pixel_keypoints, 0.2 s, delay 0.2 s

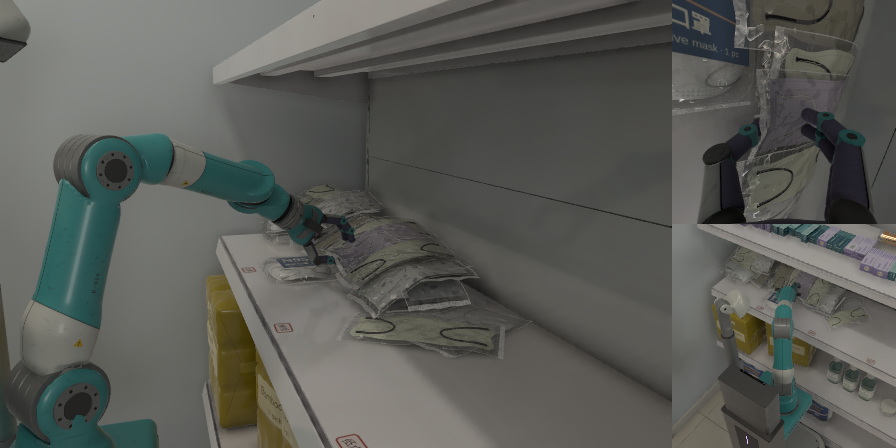R 8 45 1075, 67 47 57, 48 -87 16, 34, tips 0 -25 122, 10 24 123, -10 24 123. Camera 330, 1 -98 -20

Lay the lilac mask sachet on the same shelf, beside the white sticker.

R461488502499547503510520501t500508500i500492500m500492500
